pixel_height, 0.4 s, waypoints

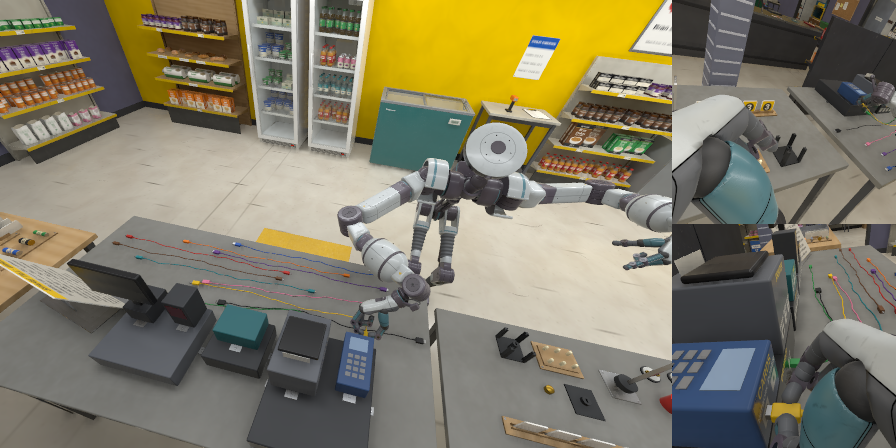R 180 897 410, -22 78 -58, -94 0 35, 3, tips 23 42 133, 27 73 136, 9 56 79. L 1189 669 670, -68 64 35, 44 -2 90, 85, tips 21 14 152, 22 -129 153, 8 -54 93. Base. Camera 1013, 6 67 74, 100 -9 0

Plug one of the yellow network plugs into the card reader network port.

R364339115500500500497t504523487i505477486m500500500 L622254343500500500499t500499500i500500500m500499500 B500500500
